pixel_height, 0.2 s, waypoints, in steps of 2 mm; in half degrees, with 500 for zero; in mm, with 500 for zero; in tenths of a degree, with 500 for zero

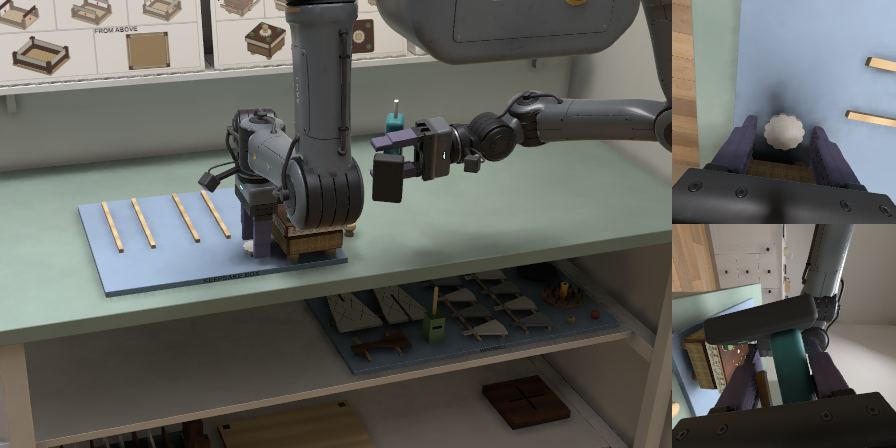R 97 658 1574, -94 11 -32, -4 -98 -21, 52. L -110 815 1564, 0 100 0, -35 0 94, 60. Base. Camera 1630, 2 44 90, 100 -4 0

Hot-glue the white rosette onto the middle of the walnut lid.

R379158487499500501499 L255242406500500500460 B500500500
